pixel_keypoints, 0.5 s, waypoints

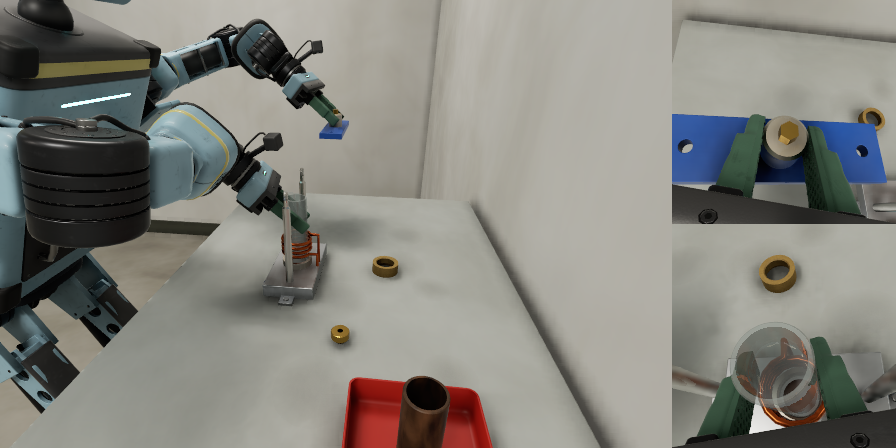R -63 -7 703, 72 61 32, 5 42 -91, 39. L -2 -243 876, 73 68 7, -29 40 -87, 29. Base. Camera 1251, 1 -91 -42

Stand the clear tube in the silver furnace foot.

R413436504465494480464501530 L460285500497341514499339486 B500500500
